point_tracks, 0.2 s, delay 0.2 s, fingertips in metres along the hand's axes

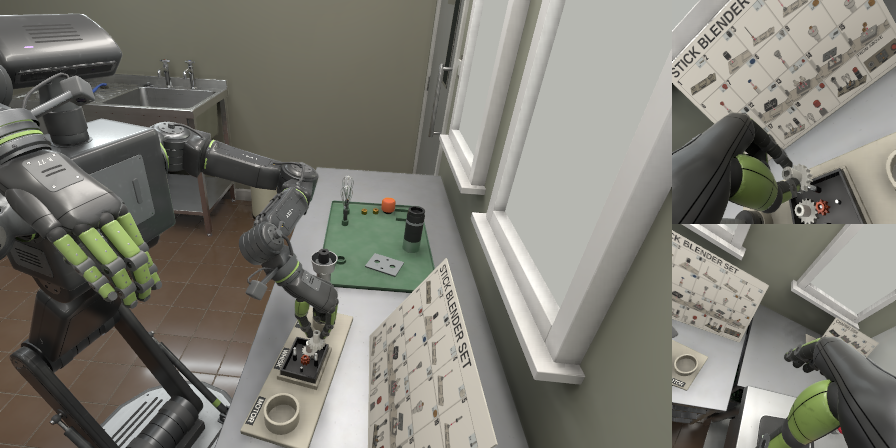R -256 51 444, -3 86 51, 92 23 -32, 96, tips 15 -12 123, 21 106 124, 4 106 125, -13 107 122, -28 104 102. L -37 220 801, -1 87 50, -99 -8 11, 4, tips 15 -32 125, 16 -57 126, 6 -44 66, -10 -42 58, -22 -41 53. Base. Camera 721, 3 -86 -51
0: (75.4, 168.9, 0.383)
1: (71.0, 255.0, 0.462)
2: (147.4, 282.1, 0.426)
3 thumb: (0.015, -0.012, 0.123)
4 index: (0.021, 0.106, 0.124)
5 middle: (0.004, 0.106, 0.125)
6 ring: (-0.013, 0.107, 0.122)
7 little: (-0.028, 0.104, 0.102)
10: (315.7, 284.8, 0.741)
11: (310.8, 331.0, 0.802)
12: (322.4, 332.2, 0.799)
13 thumb: (0.015, -0.032, 0.125)
14 index: (0.016, -0.057, 0.126)
15 middle: (0.006, -0.044, 0.066)
16 ring: (-0.010, -0.042, 0.058)
17 little: (-0.022, -0.041, 0.053)
base: (0.000, 0.000, 0.000)

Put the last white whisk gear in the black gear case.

0: (75.7, 169.1, 0.383)
1: (71.2, 255.1, 0.462)
2: (147.5, 282.2, 0.426)
10: (300.8, 307.9, 0.751)
11: (297.7, 351.2, 0.813)
12: (306.6, 353.9, 0.808)
13 thumb: (0.016, -0.040, 0.123)
14 index: (0.017, -0.050, 0.123)
16 ring: (-0.010, -0.041, 0.059)
